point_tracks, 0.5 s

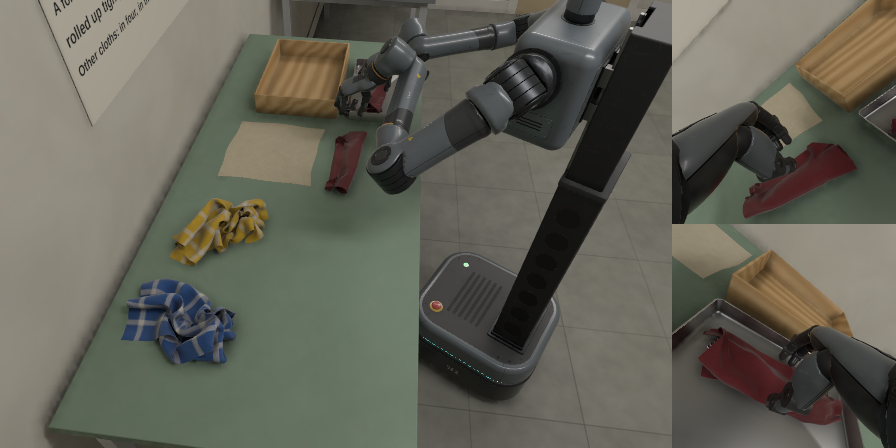R 134 -468 1690, 0 68 73, -96 -22 20, 56, tips 17 10 123, 27 83 125, 6 83 125, -16 83 121. L 50 -324 1430, -1 67 74, 99 13 -10, 20, tips 17 -28 124, 25 -65 124, 6 -65 125, -13 -40 67. Base. Camera 963, 1 -68 -73
0: (376.9, 51.8, 1.601)
1: (385.5, 86.7, 1.682)
2: (363.7, 83.0, 1.697)
3: (0.017, 0.010, 0.123)
4: (0.027, 0.083, 0.125)
5: (0.006, 0.083, 0.125)
6: (-0.016, 0.083, 0.121)
10: (354.1, 72.2, 1.341)
11: (359.5, 110.6, 1.428)
12: (345.5, 109.0, 1.432)
13: (0.017, -0.028, 0.124)
14: (0.025, -0.065, 0.124)
15: (0.006, -0.065, 0.125)
16: (-0.013, -0.040, 0.067)
base: (0.000, 0.000, 0.000)

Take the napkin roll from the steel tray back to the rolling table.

0: (376.5, 54.6, 1.609)
1: (385.1, 89.2, 1.690)
2: (363.3, 85.5, 1.704)
5: (0.006, 0.084, 0.125)
10: (354.1, 72.2, 1.342)
11: (359.5, 110.6, 1.428)
12: (345.4, 109.0, 1.432)
14: (0.025, -0.065, 0.125)
16: (-0.013, -0.040, 0.066)
